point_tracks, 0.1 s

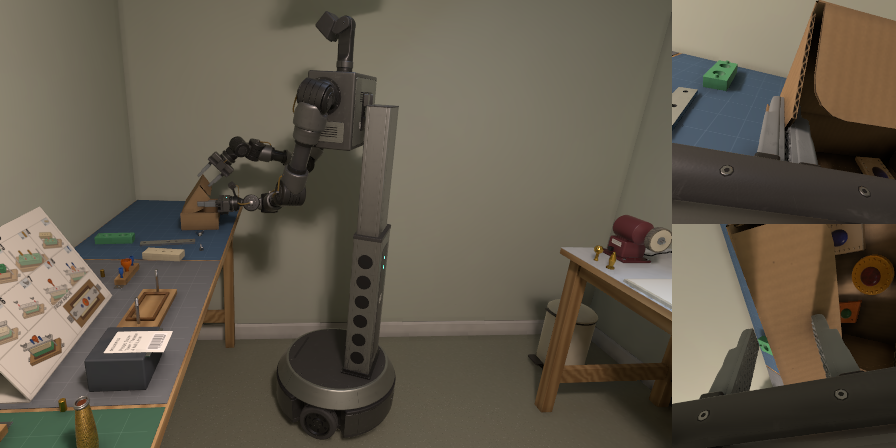R -577 -197 1828, -73 69 2, 64 67 37, 51. L -567 -85 1731, -98 2 -18, -18 -30 94, 2. Base. Camera 596, 6 -95 -31
0: (224.0, 159.6, 1.825)
1: (198.3, 172.6, 1.815)
2: (210.4, 184.0, 1.841)
10: (229.1, 202.3, 1.753)
11: (199.9, 201.9, 1.742)
12: (199.2, 203.3, 1.721)
base: (0.000, 0.000, 0.000)

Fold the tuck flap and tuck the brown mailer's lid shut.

0: (220.2, 161.3, 1.826)
1: (195.7, 175.3, 1.818)
2: (205.2, 184.2, 1.840)
10: (229.4, 202.7, 1.753)
11: (200.2, 202.2, 1.743)
12: (199.5, 203.5, 1.724)
